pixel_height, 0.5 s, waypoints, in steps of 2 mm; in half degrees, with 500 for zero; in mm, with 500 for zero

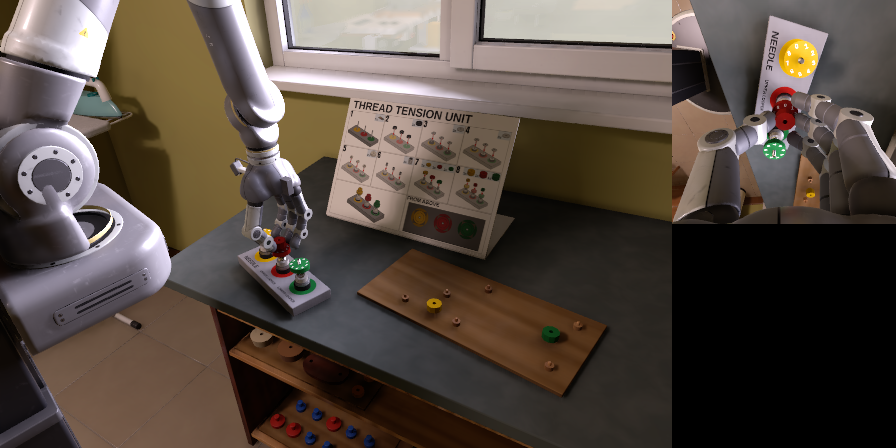R -166 542 864, 0 100 0, 69 0 73, 21, tips 0 -22 175, 30 17 176, 0 23 179, -30 16 176. Camera 1406, -5 51 86, 100 9 0

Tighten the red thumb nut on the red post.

R277237432500635500485t500508497i500500500m500491498r500500500
